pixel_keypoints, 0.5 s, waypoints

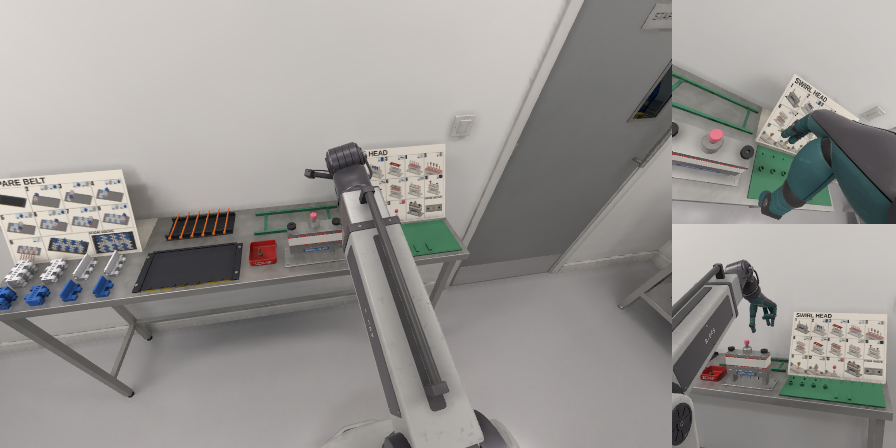R 25 -67 824, 0 73 68, 18 -67 72, 80, tips 15 0 122, 24 94 122, 6 95 123, -9 31 79, -18 32 70. Base. Head -12 43. Camera 786, 0 -73 -68

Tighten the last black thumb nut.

done
